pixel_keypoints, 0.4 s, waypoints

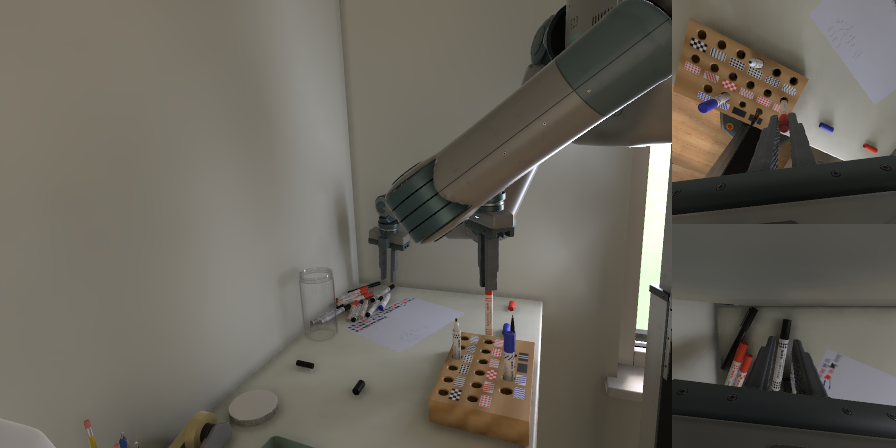R 178 179 1386, 4 93 36, 82 17 -55, 26. L 337 131 904, 8 97 21, -13 -20 97, 14. Base. Camera 530, -8 -98 -21

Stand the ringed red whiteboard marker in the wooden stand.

R551539503545585502557589503 L649518503646592500653599507 B500500500
